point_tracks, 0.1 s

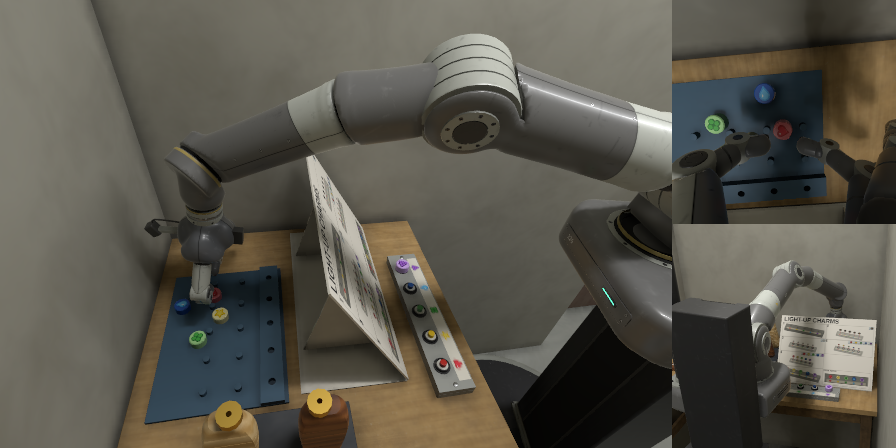R -255 119 743, -16 76 63, -2 -64 77, 31, tips 0 -28 157, 30 125 156, 0 26 160, -30 125 156. Base. Camera 1451, 4 -77 -64
0: (206.3, 238.0, 0.667)
1: (207.2, 290.8, 0.724)
2: (213.1, 271.8, 0.763)
3: (0.000, -0.028, 0.157)
4: (0.030, 0.125, 0.156)
5: (0.000, 0.026, 0.160)
6: (-0.030, 0.125, 0.156)
base: (0.000, 0.000, 0.000)

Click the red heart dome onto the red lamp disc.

0: (207.0, 240.9, 0.672)
1: (207.7, 293.2, 0.728)
2: (213.7, 274.0, 0.767)
